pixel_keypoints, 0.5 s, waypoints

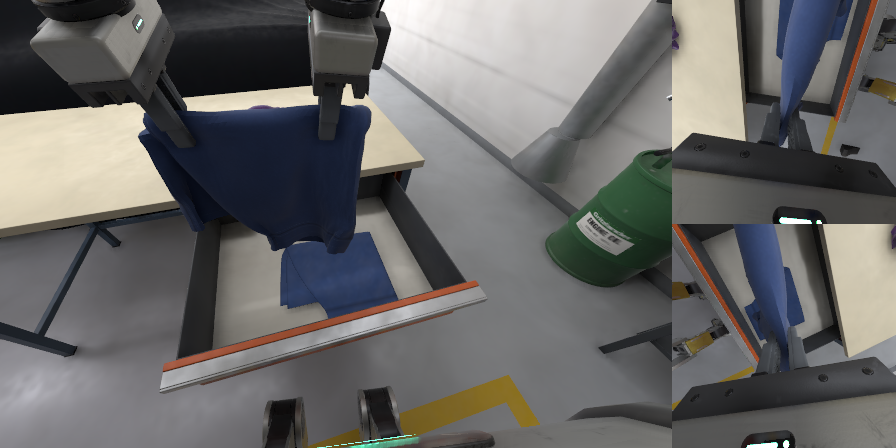R -12 -127 300, -13 47 87, -10 -88 46, 12. L -186 -113 288, 1 46 89, 10 88 -46, 11. Base. Head -6 49. Camera 613, 0 -66 -75

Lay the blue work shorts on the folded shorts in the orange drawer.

R646198558587377532580356524 L423215482452404486449381480 B500500500 E500500
